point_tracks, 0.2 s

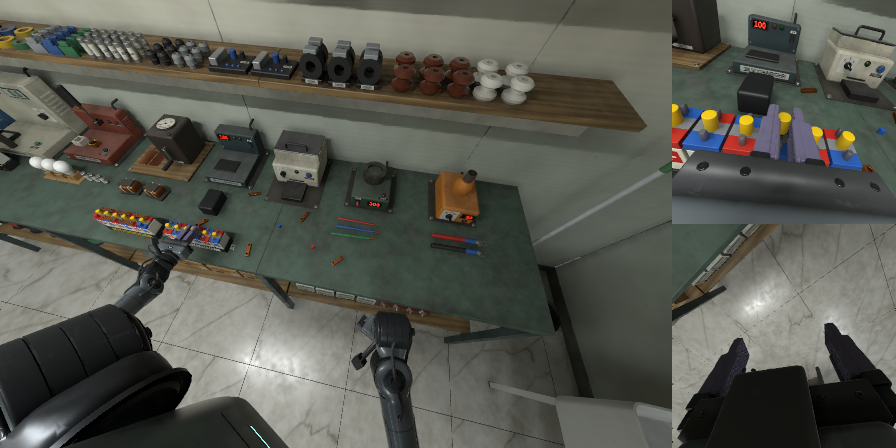R 116 328 650, 0 51 86, 80 52 -31, 94. L -575 23 897, 20 -72 66, 98 18 -10, 15. Base. Camera 1794, 0 -51 -86
0: (382.6, 332.5, 0.546)
1: (358.8, 323.0, 0.667)
2: (392.2, 349.6, 0.633)
10: (170.8, 253.1, 0.817)
11: (195.3, 229.6, 0.895)
12: (187.4, 228.0, 0.898)
base: (0.000, 0.000, 0.000)

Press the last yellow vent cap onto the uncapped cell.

0: (382.5, 332.4, 0.547)
1: (358.7, 322.9, 0.668)
2: (392.1, 349.5, 0.633)
10: (170.6, 253.1, 0.817)
11: (193.5, 229.2, 0.895)
12: (188.9, 228.3, 0.898)
